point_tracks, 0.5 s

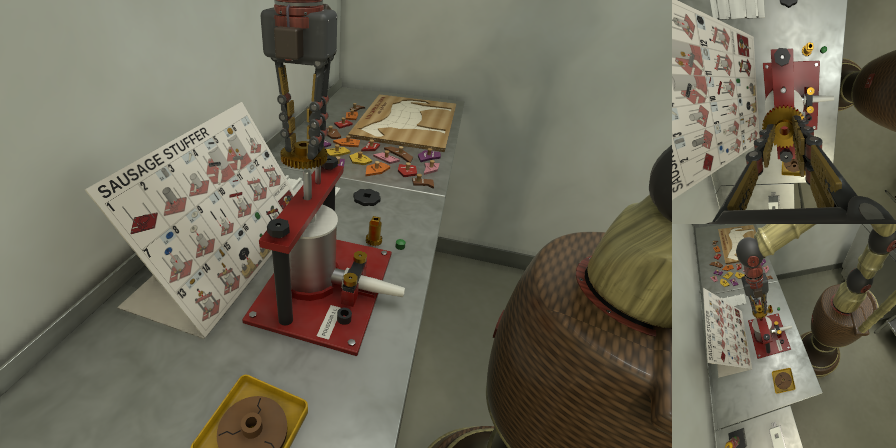R -51 -131 613, -2 82 57, 95 19 -24, 28. Camera 560, 2 -81 -58
0: (299.5, 56.9, 0.544)
1: (287.7, 136.7, 0.619)
2: (316.3, 141.0, 0.607)

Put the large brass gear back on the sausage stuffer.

0: (302.0, 69.5, 0.558)
1: (293.3, 146.4, 0.631)
2: (315.4, 149.8, 0.622)
